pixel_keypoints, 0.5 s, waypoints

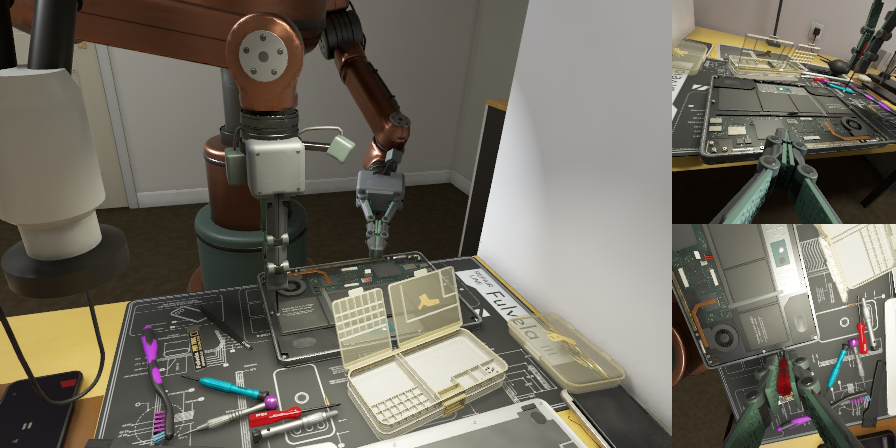R -79 61 563, -3 90 44, 29 43 -85, 12. L 73 41 782, -12 72 -69, -99 -8 9, 0. Camera 422, 3 -89 -45

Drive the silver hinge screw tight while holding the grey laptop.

R429423579426542554439545595 L542467502534534503545535503
